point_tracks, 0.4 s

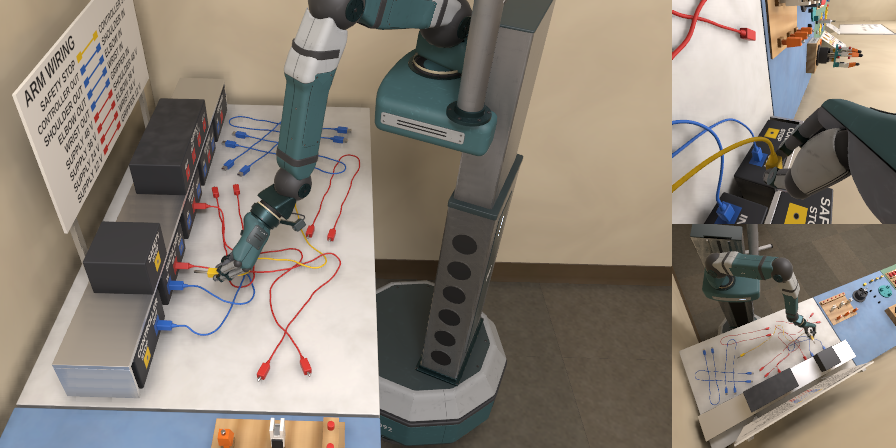R -238 98 1244, -75 48 46, -6 64 -76, 4, tips 16 33 124, 17 58 126, 7 45 62. Base. Camera 1814, 1 -75 -66
0: (258.9, 243.6, 1.189)
1: (219.5, 266.8, 1.253)
2: (217.1, 275.1, 1.235)
3: (0.016, 0.033, 0.124)
4: (0.017, 0.058, 0.126)
5: (0.007, 0.045, 0.062)
base: (0.000, 0.000, 0.000)

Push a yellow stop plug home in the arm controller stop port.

0: (258.4, 244.3, 1.188)
1: (218.9, 268.1, 1.252)
2: (216.9, 275.0, 1.236)
3: (0.018, 0.049, 0.119)
4: (0.019, 0.041, 0.120)
5: (0.007, 0.046, 0.062)
base: (0.062, 0.003, 0.115)
